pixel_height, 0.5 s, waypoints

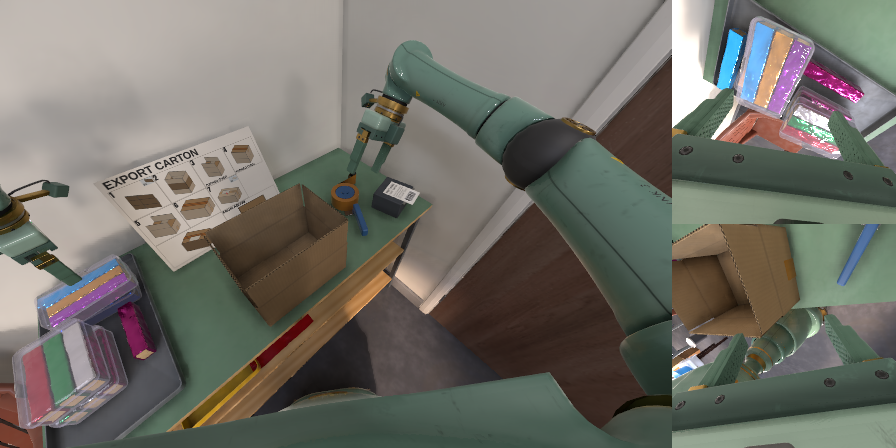R 71 331 458, -34 90 -27, 68 43 60, 90. L -571 400 233, -18 98 -5, 84 13 -53, 110. Base. Head -7 50. Camera 631, 0 77 64, 100 0 0

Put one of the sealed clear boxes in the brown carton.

R364167300 L049275192503520506500 B500500500 E501500
